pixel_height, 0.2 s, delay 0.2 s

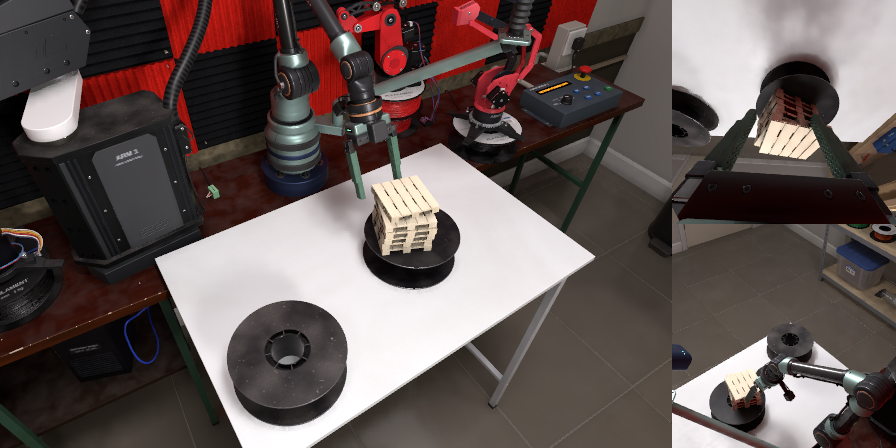R 89 598 726, 22 93 -29, 84 -3 54, 80. Camera 758, 0 70 71, 100 0 0

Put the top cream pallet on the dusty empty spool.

R378183160500500500491
